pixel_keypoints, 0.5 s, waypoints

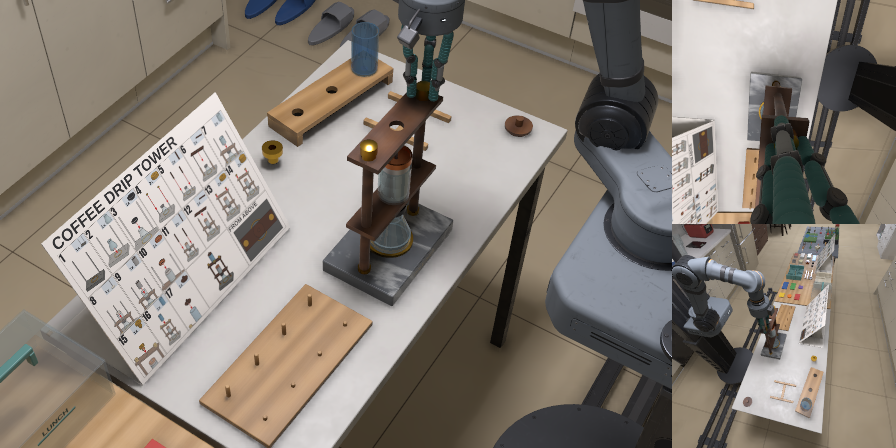R 145 -226 1594, 0 67 74, 96 -20 19, 26. Base. Camera 1369, 0 -67 -74

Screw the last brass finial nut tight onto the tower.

R591204500576286509595302492
